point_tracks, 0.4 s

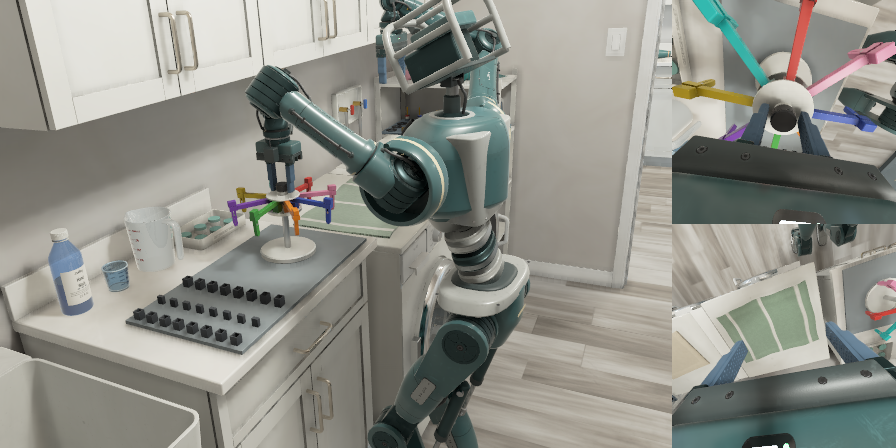R 165 -432 1742, 6 93 37, -53 35 -77, 110. L -139 -97 1547, 6 92 37, 88 13 -46, 41. Base. Camera 680, -6 -93 -37
0: (390.6, 32.3, 1.697)
1: (401.5, 71.9, 1.792)
2: (381.1, 78.8, 1.692)
10: (276.8, 140.5, 1.502)
11: (291.4, 186.8, 1.533)
12: (271.5, 184.5, 1.561)
base: (0.000, 0.000, 0.000)

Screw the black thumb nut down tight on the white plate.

0: (390.5, 32.3, 1.697)
1: (401.4, 71.8, 1.792)
2: (381.1, 78.7, 1.692)
10: (276.7, 140.4, 1.502)
11: (285.2, 185.7, 1.545)
12: (277.4, 185.5, 1.550)
